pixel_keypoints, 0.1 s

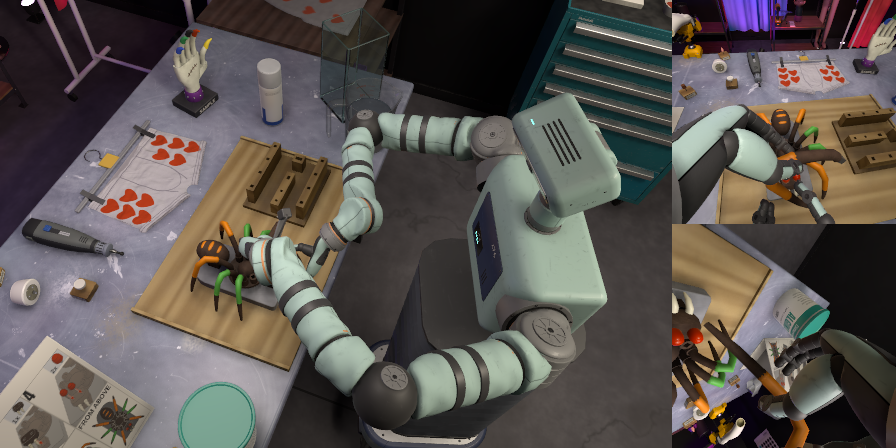R -115 84 1114, -95 2 33, -4 98 -17, 36, tips 13 15 104, 20 64 106, 6 63 105. L -141 34 1072, 31 -11 95, 95 -3 -31, 2, tips 13 -29 105, 13 -50 106, 5 -37 54. Base. Camera 2173, 5 -55 -83

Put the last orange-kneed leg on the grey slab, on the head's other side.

R509556492458536495455575495t500500500i500500500m500500500 L404536500435523501428523499t501492498i501508497m500500500 B500500500
